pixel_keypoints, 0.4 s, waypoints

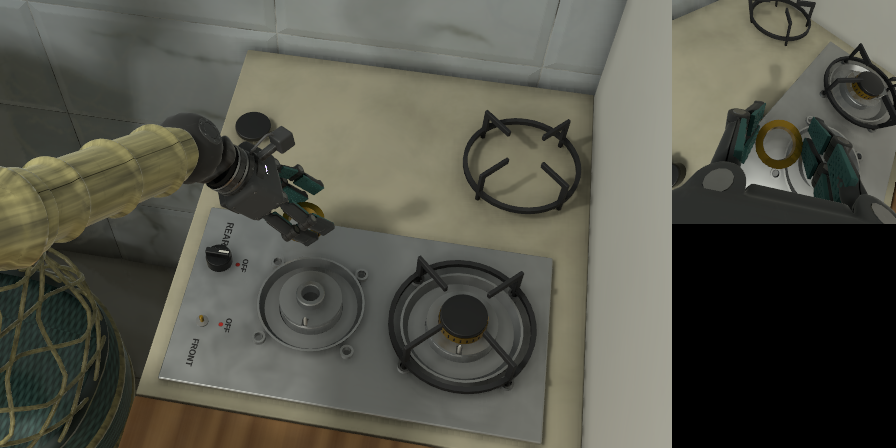R -38 -19 1286, 62 32 72, 22 81 -54, 58. Camera 1156, 0 -56 -83

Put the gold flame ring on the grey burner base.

R422525465472528469487588474
